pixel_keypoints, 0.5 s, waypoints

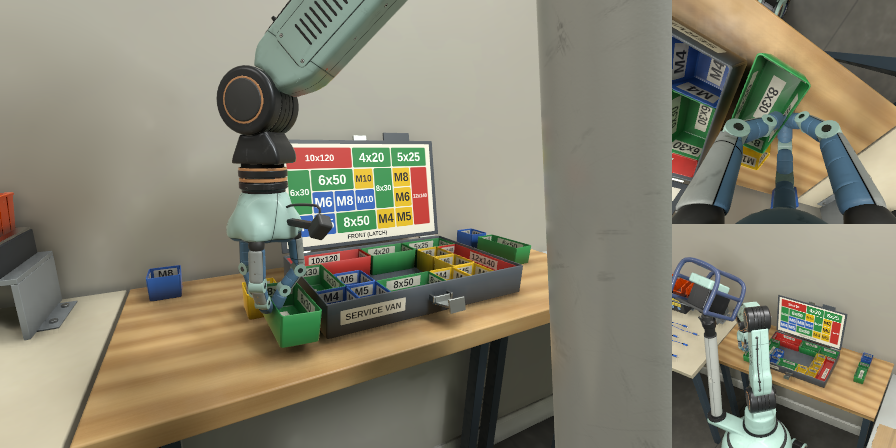R -90 103 446, 0 97 22, -91 9 -41, 0, tips 0 -9 147, 6 4 146, -5 5 146. Base. Camera 268, 0 -97 -23

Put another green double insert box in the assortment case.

R459416538476541548447547531t500521486i477485480m524484479 B500500500
